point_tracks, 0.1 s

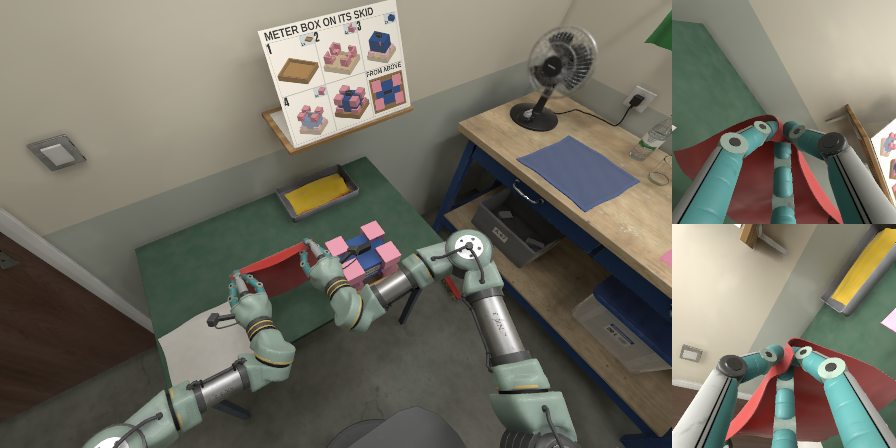R -76 58 858, -49 -59 64, 9 70 71, 0, tips 0 -9 148, 5 6 148, -6 5 149. L -245 134 795, -49 -59 64, -9 -70 -71, 2, tips 0 7 148, 7 -6 148, -8 -7 149. Base. Camera 993, 0 -59 -81
0: (328.1, 275.3, 0.782)
1: (306.3, 242.1, 0.851)
2: (307.4, 246.9, 0.865)
3: (0.000, -0.009, 0.148)
4: (0.005, 0.006, 0.148)
5: (-0.006, 0.005, 0.149)
10: (253.3, 313.4, 0.718)
11: (236.1, 273.9, 0.787)
12: (238.8, 278.9, 0.803)
13: (0.000, 0.007, 0.148)
14: (0.007, -0.006, 0.148)
15: (-0.008, -0.007, 0.149)
base: (0.000, 0.000, 0.000)

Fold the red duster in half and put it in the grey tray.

0: (327.3, 274.4, 0.786)
1: (305.8, 241.5, 0.856)
2: (306.9, 246.3, 0.870)
3: (0.000, 0.004, 0.142)
4: (-0.007, -0.004, 0.140)
5: (0.008, -0.005, 0.140)
10: (253.0, 312.1, 0.723)
11: (236.1, 273.2, 0.792)
12: (238.5, 277.9, 0.807)
13: (0.000, -0.005, 0.142)
14: (-0.006, 0.003, 0.140)
15: (0.005, 0.003, 0.140)
base: (0.028, -0.002, 0.000)
